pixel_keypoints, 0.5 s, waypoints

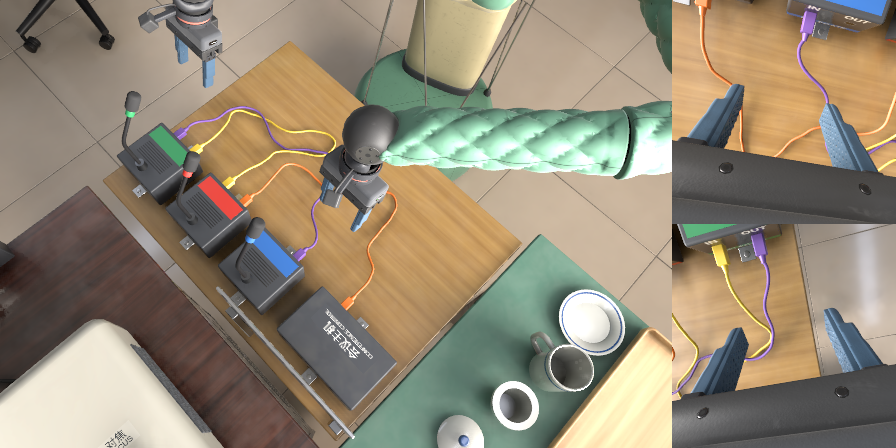R -286 -315 1029, -20 51 83, -70 -67 24, 70. L 9 -26 928, -21 51 83, -70 -68 24, 70. Camera 1017, 2 -35 -93

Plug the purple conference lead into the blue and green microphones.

done
